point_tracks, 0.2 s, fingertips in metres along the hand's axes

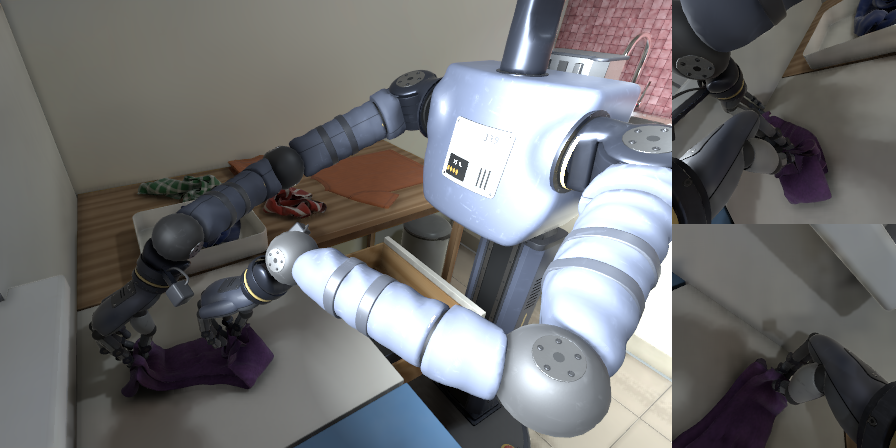R -334 217 595, -5 86 50, -87 21 -45, 2, tips 16 32 125, 22 49 125, 4 49 126, -13 47 121, -28 49 109. L -180 178 619, -12 83 54, 97 21 -11, 0, tips 15 -37 125, 22 -51 126, 3 -52 126, -12 -47 122, -27 -49 109. Base. Camera 677, 2 -85 -52
0: (112.2, 300.3, 0.534)
1: (138.3, 353.2, 0.600)
2: (123.2, 358.3, 0.590)
3 thumb: (0.016, 0.032, 0.125)
4 index: (0.022, 0.049, 0.125)
5 middle: (0.004, 0.049, 0.126)
6 ring: (-0.013, 0.047, 0.121)
7 little: (-0.028, 0.049, 0.109)
10: (226.8, 274.1, 0.555)
11: (234.9, 329.0, 0.618)
12: (223.9, 326.1, 0.620)
13 thumb: (0.015, -0.037, 0.125)
14 index: (0.022, -0.051, 0.126)
15 middle: (0.003, -0.052, 0.126)
16 ring: (-0.012, -0.047, 0.122)
17 little: (-0.027, -0.049, 0.109)
base: (0.000, 0.000, 0.000)

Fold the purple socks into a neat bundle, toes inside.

0: (112.1, 300.5, 0.534)
1: (137.6, 353.6, 0.599)
2: (123.9, 358.2, 0.590)
3 thumb: (0.019, 0.069, 0.107)
4 index: (0.019, 0.029, 0.115)
5 middle: (0.005, 0.037, 0.120)
10: (215.0, 282.9, 0.564)
11: (222.4, 336.1, 0.627)
12: (211.2, 333.7, 0.628)
13 thumb: (0.020, -0.076, 0.106)
14 index: (0.019, -0.029, 0.116)
15 middle: (0.005, -0.040, 0.120)
